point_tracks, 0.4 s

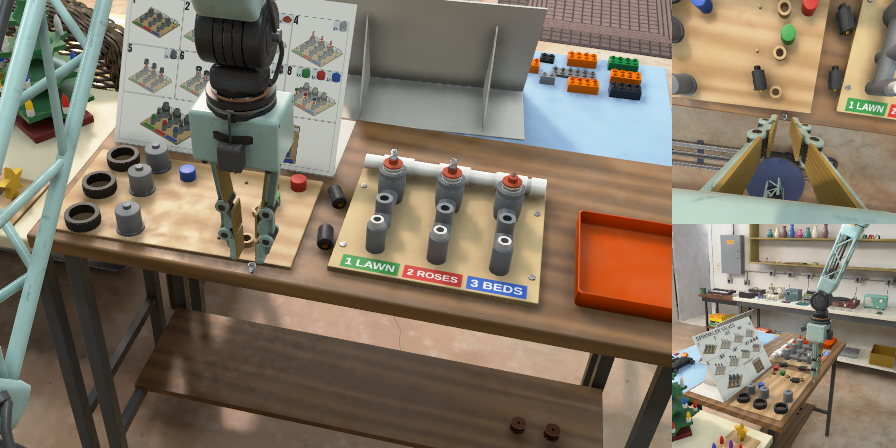R -127 28 1224, -3 77 63, 97 16 -16, 26. Base. Camera 1662, 3 -77 -63
0: (244.8, 175.6, 1.148)
1: (233.4, 239.2, 1.228)
2: (263.3, 244.4, 1.220)
base: (0.000, 0.000, 0.000)

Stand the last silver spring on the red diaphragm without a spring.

0: (245.2, 184.8, 1.158)
1: (233.8, 247.3, 1.237)
2: (263.6, 252.5, 1.230)
